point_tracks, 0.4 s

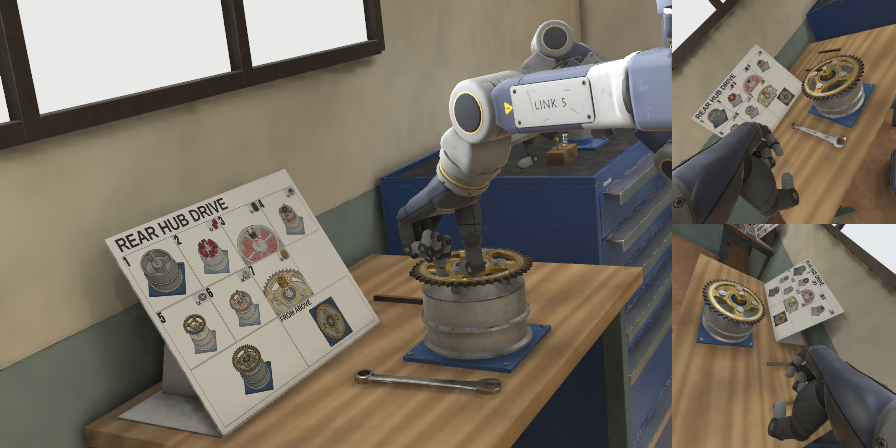R 298 -86 1606, 12 96 24, -92 20 -34, 23, tips 16 20 106, 17 73 108, 6 44 74, -10 40 66, -21 39 60. L 138 60 1111, 13 96 24, 53 14 -84, 15, tips 18 -26 106, 17 -68 108, 6 -43 74, -10 -40 66, -21 -39 60. Base. Camera 544, -12 -96 -24
0: (503.3, 103.1, 1.578)
1: (519.5, 170.5, 1.614)
2: (498.0, 175.1, 1.599)
3: (0.016, 0.020, 0.106)
4: (0.017, 0.073, 0.108)
5: (0.006, 0.044, 0.074)
6: (-0.010, 0.040, 0.066)
7: (-0.021, 0.039, 0.060)
10: (441.9, 174.7, 1.082)
11: (461.3, 276.2, 1.096)
12: (442.6, 270.8, 1.125)
13: (0.018, -0.026, 0.106)
14: (0.017, -0.068, 0.108)
15: (0.006, -0.043, 0.074)
16: (-0.010, -0.040, 0.066)
17: (-0.021, -0.039, 0.060)
base: (0.000, 0.000, 0.000)

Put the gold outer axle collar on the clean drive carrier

done
